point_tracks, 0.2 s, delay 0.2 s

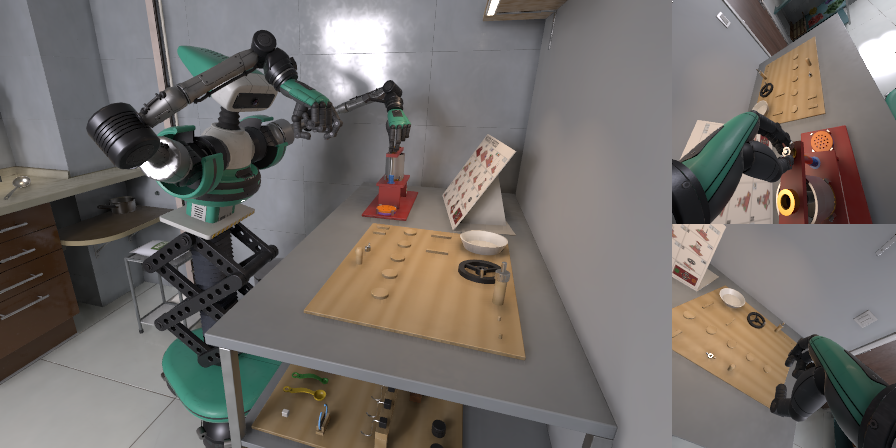R -42 -185 845, 5 94 33, 95 5 -30, 17, tips 17 24 106, 17 70 108, 6 43 74, -10 40 66, -21 39 59. L 205 -273 1355, 0 94 35, -10 -35 93, 7, tips 15 -36 123, 24 -59 126, 6 -57 124, -9 -41 57, -21 -41 52. Base. Camera 447, 0 -94 -35
0: (312.4, 83.6, 0.806)
1: (308.6, 140.7, 0.851)
2: (324.0, 140.5, 0.839)
3: (0.017, 0.024, 0.106)
4: (0.017, 0.070, 0.108)
5: (0.006, 0.043, 0.074)
6: (-0.010, 0.040, 0.066)
7: (-0.021, 0.039, 0.059)
10: (393.6, 112.6, 1.313)
11: (391.0, 146.7, 1.368)
12: (392.8, 147.9, 1.343)
13: (0.015, -0.036, 0.123)
14: (0.024, -0.059, 0.126)
15: (0.006, -0.057, 0.124)
16: (-0.009, -0.041, 0.057)
17: (-0.021, -0.041, 0.052)
base: (0.000, 0.000, 0.000)

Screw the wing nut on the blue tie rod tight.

0: (312.1, 83.5, 0.805)
1: (308.2, 140.5, 0.851)
2: (323.7, 140.3, 0.839)
4: (0.017, 0.069, 0.108)
10: (393.5, 109.1, 1.310)
11: (390.6, 143.4, 1.365)
12: (392.8, 144.6, 1.337)
13: (0.014, -0.035, 0.123)
14: (0.024, -0.062, 0.126)
15: (0.006, -0.059, 0.124)
16: (-0.009, -0.040, 0.058)
17: (-0.021, -0.041, 0.053)
